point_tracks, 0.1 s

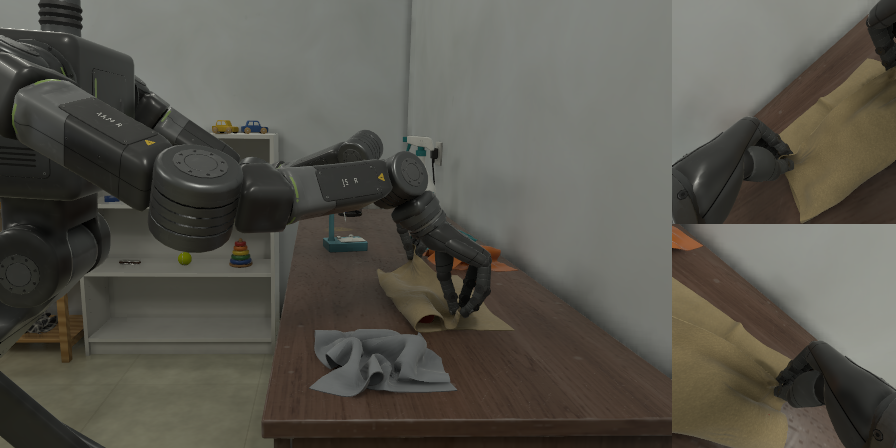R 192 125 838, 1 98 18, 100 -1 4, 0, tips 14 38 126, 20 51 126, 3 51 126, -13 47 121, -28 49 109. L 152 56 1062, 1 98 19, -100 0 3, 0, tips 15 -41 125, 21 -54 126, 3 -48 126, -13 -47 122, -27 -49 110. Base. Camera 1108, 1 -98 -18
0: (461.9, 227.7, 0.816)
1: (452.6, 304.1, 0.838)
2: (465.4, 303.9, 0.838)
3: (0.014, 0.038, 0.126)
4: (0.020, 0.051, 0.126)
5: (0.003, 0.051, 0.126)
6: (-0.013, 0.047, 0.121)
7: (-0.028, 0.049, 0.109)
10: (414.3, 190.7, 1.039)
11: (407.8, 251.6, 1.062)
12: (418.1, 251.6, 1.061)
13: (0.015, -0.041, 0.125)
14: (0.021, -0.054, 0.126)
15: (0.003, -0.048, 0.126)
16: (-0.013, -0.047, 0.122)
17: (-0.027, -0.049, 0.110)
base: (0.000, 0.000, 0.000)

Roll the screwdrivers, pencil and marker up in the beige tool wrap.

0: (457.2, 214.5, 0.812)
1: (447.9, 291.6, 0.834)
2: (460.8, 291.4, 0.835)
3: (0.017, 0.063, 0.116)
4: (0.019, 0.038, 0.121)
5: (0.004, 0.045, 0.123)
6: (-0.013, 0.048, 0.121)
10: (411.6, 186.2, 1.039)
11: (405.4, 247.3, 1.061)
12: (415.6, 247.3, 1.061)
13: (0.017, -0.064, 0.116)
14: (0.020, -0.040, 0.120)
15: (0.004, -0.041, 0.122)
16: (-0.013, -0.048, 0.122)
